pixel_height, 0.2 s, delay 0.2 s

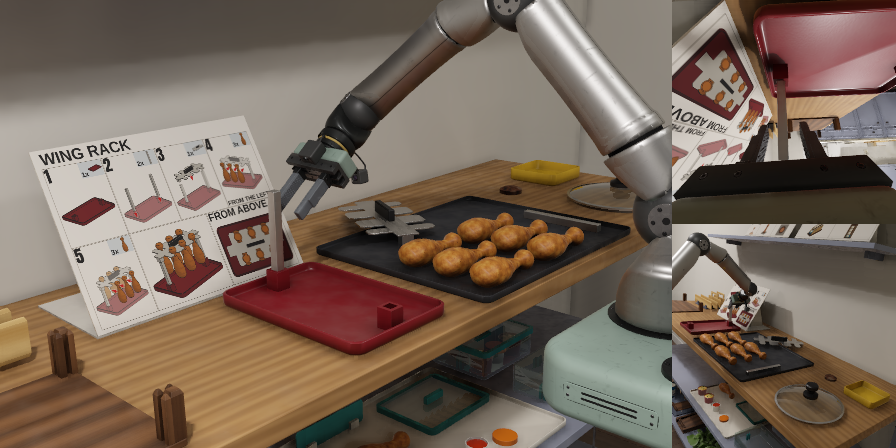R -86 374 1354, -55 62 -56, 73 3 -68, 43. Camera 514, -1 29 96, 100 3 0

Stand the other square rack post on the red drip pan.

R332190157522484500500
